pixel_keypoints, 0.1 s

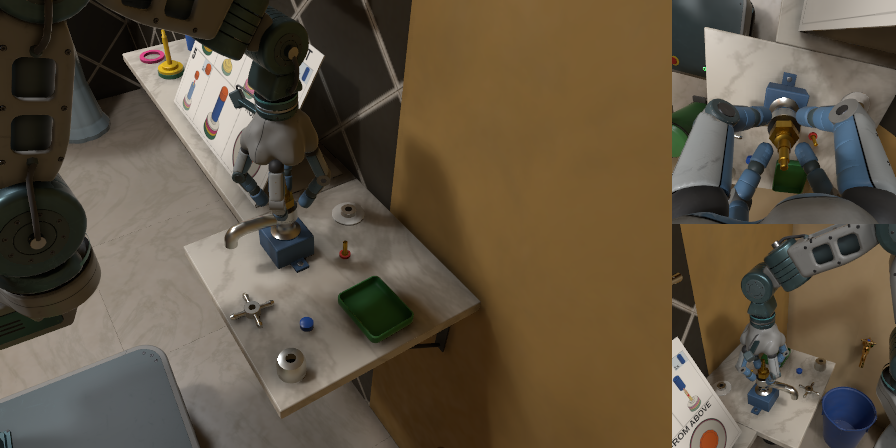R -83 -42 888, -1 72 69, 100 3 -2, 46, tips 0 -32 158, 32 0 157, 0 33 158, -33 0 157. Camera 705, 1 -72 -69

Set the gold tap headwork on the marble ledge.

R442364500431449512463469488t500501499i500500500m500500500r500500500
